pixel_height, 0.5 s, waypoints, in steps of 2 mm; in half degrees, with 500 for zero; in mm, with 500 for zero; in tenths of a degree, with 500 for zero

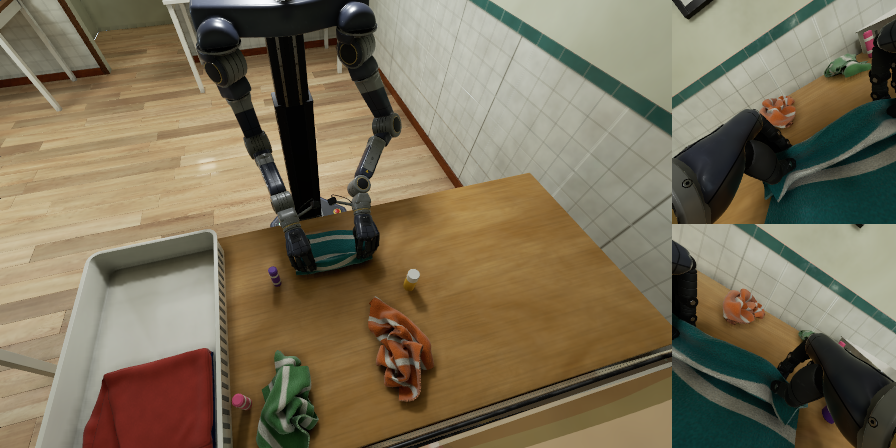R -89 889 482, 28 87 -40, 23 -46 -85, 5, tips 18 30 124, 21 50 126, 9 50 127, -13 47 122, -28 49 109. L 73 888 525, -5 87 -49, -23 46 86, 5, tips 15 -29 124, 21 -49 125, 2 -49 126, -13 -48 122, -28 -49 109. Base. Camera 1733, -1 80 59, 100 1 0

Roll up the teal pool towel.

R311264416483500495495t501532487i498480490m497488493r500499500 L358253416482500495495t504467487i498519491m503511494r500501500l500500500 B500500500
